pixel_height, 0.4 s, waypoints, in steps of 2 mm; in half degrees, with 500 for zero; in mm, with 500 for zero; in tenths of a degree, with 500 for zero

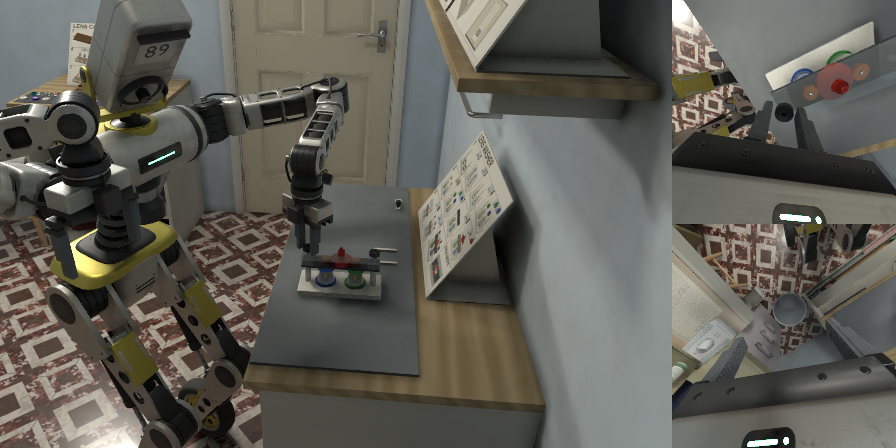R -343 459 710, 0 100 0, 49 0 87, 110. L -50 661 1055, 0 100 0, 73 0 -68, 32. Base. Camera 1539, 1 50 87, 100 -2 0

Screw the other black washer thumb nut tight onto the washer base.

L307245439500500500468 B500500500
